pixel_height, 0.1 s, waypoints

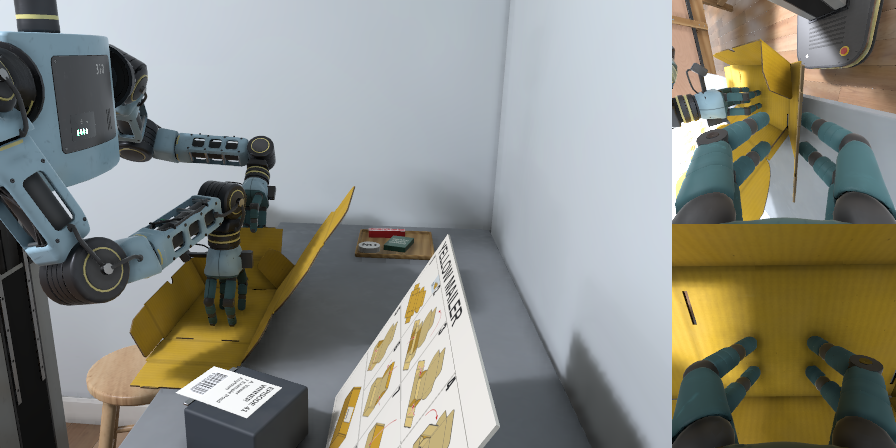R -206 484 1041, 0 100 0, 10 0 99, 51, tips 18 -35 130, 19 32 131, -19 32 131, -19 -35 130. L -198 398 1275, -8 69 -72, 7 73 68, 30, tips 19 24 131, 19 -23 131, -19 -23 131, -19 24 131. Base. Camera 501, 0 28 96, 100 0 0

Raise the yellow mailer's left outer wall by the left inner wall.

R227313011499500500507t500499501i500505501m500504501r500498500 L246224126499499501499t500499500i500500500m500500500r500499500 B500500500
